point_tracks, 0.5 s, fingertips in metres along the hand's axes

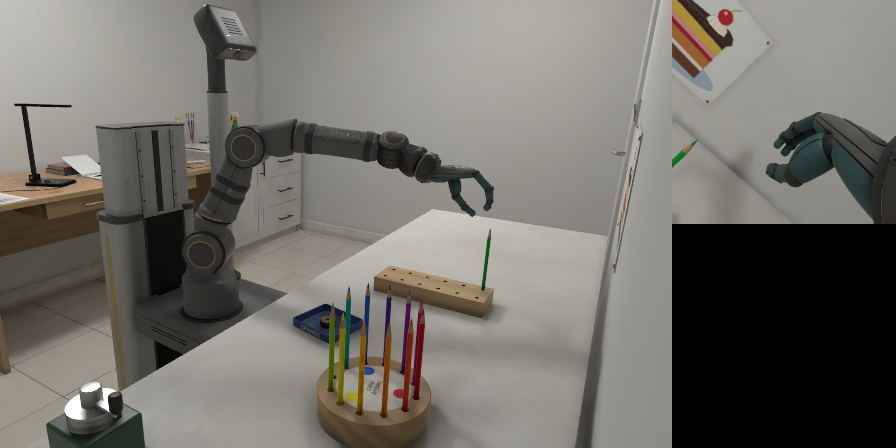R 287 -32 956, 44 90 -3, 73 -38 -57, 20, tips 13 23 104, 21 56 105, 5 56 105. Base. Camera 1252, 3 -96 -28
0: (450.9, 153.6, 0.960)
1: (469.0, 210.9, 0.968)
2: (487.0, 202.9, 0.945)
3 thumb: (0.013, 0.023, 0.104)
4 index: (0.021, 0.056, 0.105)
5 middle: (0.005, 0.056, 0.105)
base: (0.000, 0.000, 0.000)

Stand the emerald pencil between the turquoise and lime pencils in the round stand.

0: (464.4, 161.9, 1.029)
1: (480.0, 215.3, 1.042)
2: (497.6, 208.1, 1.022)
